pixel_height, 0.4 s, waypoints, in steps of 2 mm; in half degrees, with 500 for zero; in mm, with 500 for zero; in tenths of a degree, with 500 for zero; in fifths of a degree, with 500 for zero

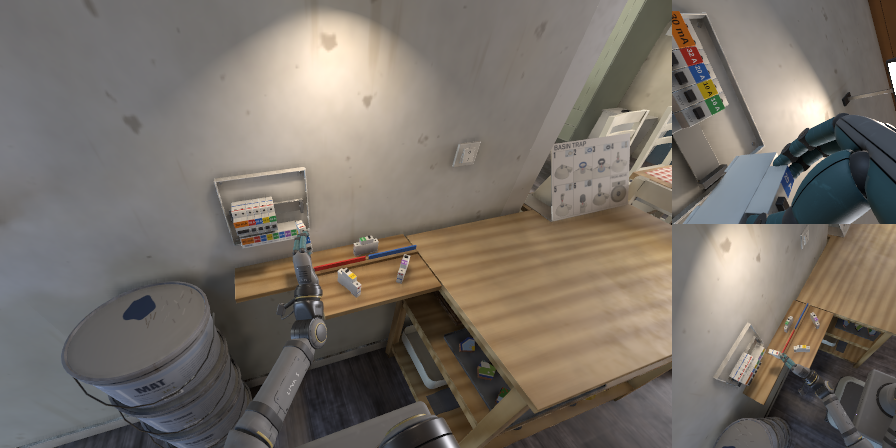R -78 480 520, 6 12 99, -17 -98 13, 40, tips 12 12 104, 17 65 105, 3 65 105. Base. Head -17 38. Camera 1526, 0 62 78, 100 0 0

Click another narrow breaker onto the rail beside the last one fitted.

R283236535522510520486t501514498i500491499m500495499 B500500500 E501500
